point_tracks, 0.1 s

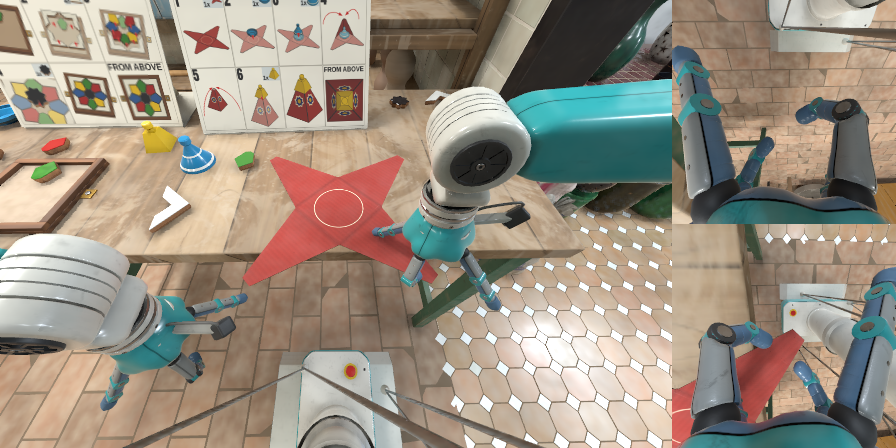R 141 67 355, 12 65 75, -70 59 -41, 36, tips 0 -25 111, 96 0 108, 0 25 111, -96 0 109. L -222 181 336, -6 60 79, 71 58 -39, 36, tips 0 25 111, 95 0 110, 0 -25 111, -95 0 110. Base. Head 0 55. Camera 1160, 0 -57 -82
0: (442.6, 213.7, 0.265)
1: (433.3, 254.1, 0.367)
2: (414.3, 277.6, 0.344)
3: (0.000, -0.025, 0.111)
4: (0.096, 0.000, 0.108)
5: (0.000, 0.025, 0.111)
6: (-0.096, 0.000, 0.109)
10: (135.0, 323.8, 0.241)
11: (195.7, 358.9, 0.325)
12: (178.6, 329.2, 0.347)
13: (0.000, 0.025, 0.111)
14: (0.095, 0.000, 0.110)
15: (0.000, -0.025, 0.111)
16: (-0.095, 0.000, 0.110)
base: (0.000, 0.000, 0.000)
head: (-0.001, 0.959)

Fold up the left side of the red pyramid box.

0: (439.1, 214.6, 0.271)
1: (433.4, 255.6, 0.369)
2: (414.5, 279.1, 0.347)
4: (0.096, 0.000, 0.109)
6: (-0.093, 0.000, 0.110)
10: (146.9, 319.6, 0.253)
11: (203.2, 353.8, 0.338)
12: (186.3, 325.4, 0.360)
14: (0.097, 0.000, 0.108)
15: (0.000, -0.025, 0.112)
16: (-0.097, 0.000, 0.108)
head: (-0.003, 0.959)
